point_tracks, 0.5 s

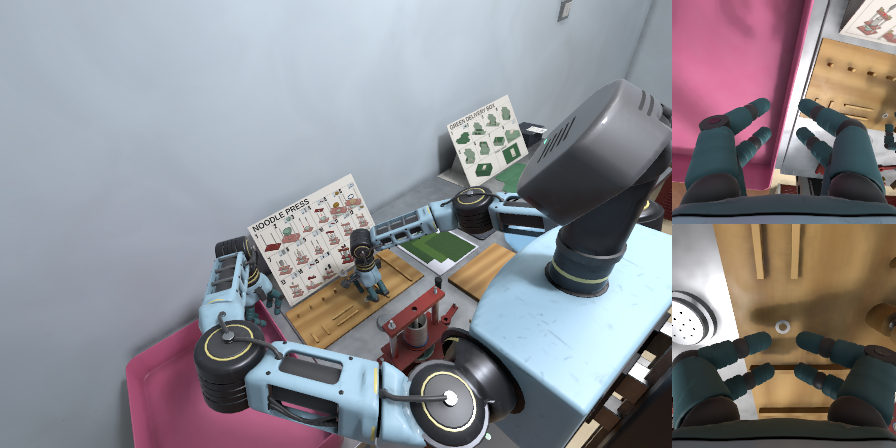R 111 227 1019, 18 77 61, -56 -43 71, 20, tips 18 -18 109, 19 18 109, -19 18 109, -19 -17 109. L -186 236 837, 17 77 61, 70 -53 48, 28, tips 18 22 131, 19 -22 131, -19 -23 131, -19 23 131. Base. Camera 832, -17 -78 -61
0: (364.9, 267.7, 0.946)
1: (373.3, 297.1, 1.004)
2: (365.4, 289.7, 1.033)
3: (0.018, -0.018, 0.109)
4: (0.019, 0.018, 0.109)
5: (-0.019, 0.018, 0.109)
6: (-0.019, -0.017, 0.109)
10: (249.3, 282.0, 0.764)
11: (271.9, 305.9, 0.849)
12: (257.2, 318.1, 0.825)
13: (0.018, 0.022, 0.131)
14: (0.019, -0.022, 0.131)
15: (-0.019, -0.023, 0.131)
16: (-0.019, 0.023, 0.131)
base: (0.000, 0.000, 0.000)

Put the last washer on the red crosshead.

0: (365.5, 272.2, 0.959)
1: (373.8, 301.2, 1.017)
2: (365.9, 293.8, 1.045)
3: (0.018, -0.019, 0.109)
4: (0.019, 0.019, 0.109)
10: (249.4, 282.0, 0.764)
11: (271.9, 305.9, 0.849)
12: (257.2, 318.1, 0.825)
15: (-0.019, -0.022, 0.131)
